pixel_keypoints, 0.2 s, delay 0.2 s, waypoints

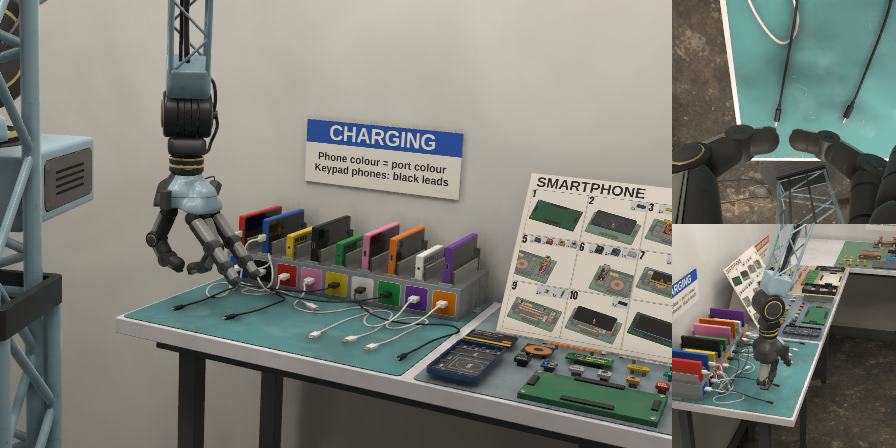R -266 83 1663, -4 98 20, 88 13 -46, 9, tips 0 -17 158, 30 124 158, 0 15 160, -30 124 157. Camera 495, 5 -98 -20

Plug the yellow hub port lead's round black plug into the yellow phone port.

R347487511341585506354589502t500500500i500502499m500499499r500500501
